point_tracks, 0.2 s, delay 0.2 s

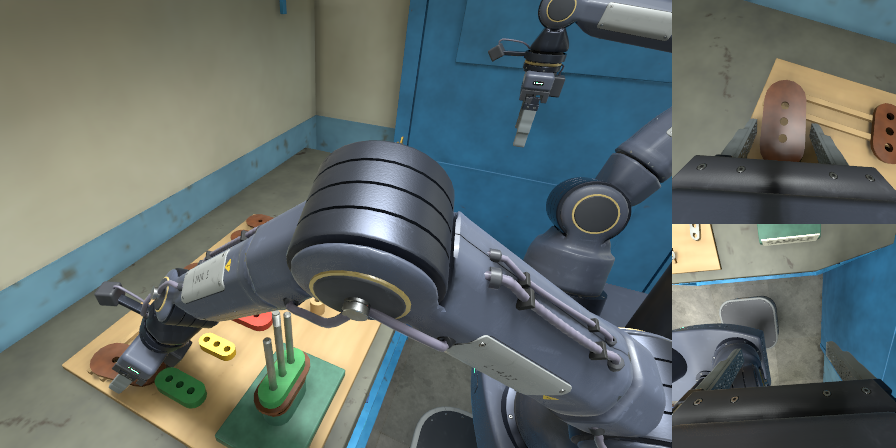R 389 -195 741, -2 83 56, 42 -50 76, 110. L -320 221 563, -63 57 53, 20 -54 82, 70. Base. Camera 534, 2 -83 -56
0: (539.5, 69.1, 0.674)
1: (518.9, 140.3, 0.692)
2: (520.7, 121.6, 0.790)
10: (162.3, 330.8, 0.500)
11: (152.4, 338.5, 0.600)
12: (115.1, 387.2, 0.527)
base: (0.000, 0.000, 0.000)

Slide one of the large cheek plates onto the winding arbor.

0: (539.6, 69.1, 0.674)
1: (519.0, 140.3, 0.692)
2: (520.7, 121.6, 0.790)
10: (161.8, 331.5, 0.499)
11: (147.7, 344.8, 0.590)
12: (120.0, 381.0, 0.536)
